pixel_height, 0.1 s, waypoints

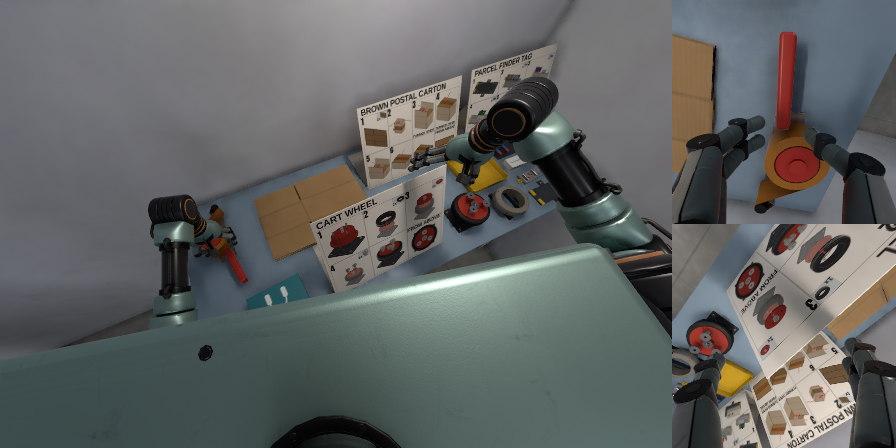R 266 479 373, -9 97 23, -95 -16 27, 126, tips 0 -75 146, 12 74 147, -12 74 147. L -358 690 249, 0 100 0, -81 0 -58, 42, tips 0 31 146, 12 -29 147, -12 -29 147. Base. Camera 787, 0 90 43, 100 0 0

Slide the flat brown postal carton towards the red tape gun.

R440172308t500500500i500500500m500500500 L226251059500499500500t500500500i500500500m500500500 B499500500
